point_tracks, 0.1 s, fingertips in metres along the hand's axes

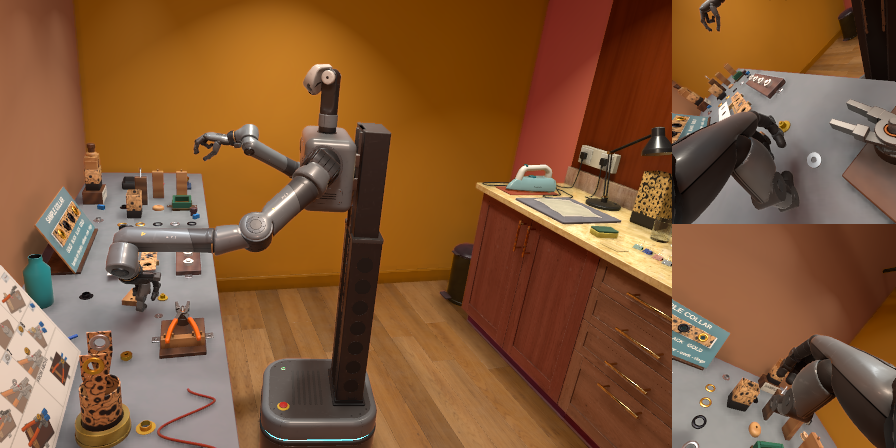R -561 -291 2096, -64 71 29, -76 -63 -16, 26, tips 16 25 124, 25 68 124, 6 68 124, -13 40 66. L -553 236 1473, -8 92 37, 0 37 -93, 20, tips 17 -21 107, 26 -72 109, 6 -44 75, -13 -41 67. Base. Camera 809, 9 -93 -34
0: (217.1, 131.5, 2.061)
1: (205.0, 156.9, 2.100)
2: (196.1, 149.7, 2.093)
3 thumb: (0.016, 0.025, 0.124)
4 index: (0.025, 0.068, 0.124)
5 middle: (0.006, 0.068, 0.124)
6 ring: (-0.013, 0.040, 0.066)
10: (143.8, 267.0, 1.428)
11: (143.9, 307.1, 1.455)
12: (148.8, 299.9, 1.492)
13 thumb: (0.017, -0.021, 0.107)
14 index: (0.026, -0.072, 0.109)
15 middle: (0.006, -0.044, 0.075)
16 ring: (-0.013, -0.041, 0.067)
base: (0.000, 0.000, 0.000)

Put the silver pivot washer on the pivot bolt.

0: (217.1, 131.4, 2.061)
1: (205.0, 156.8, 2.100)
2: (196.1, 149.7, 2.093)
3 thumb: (0.016, 0.026, 0.124)
4 index: (0.026, 0.068, 0.124)
10: (145.4, 267.6, 1.429)
11: (145.5, 307.7, 1.455)
12: (150.3, 300.5, 1.493)
13 thumb: (0.017, -0.021, 0.108)
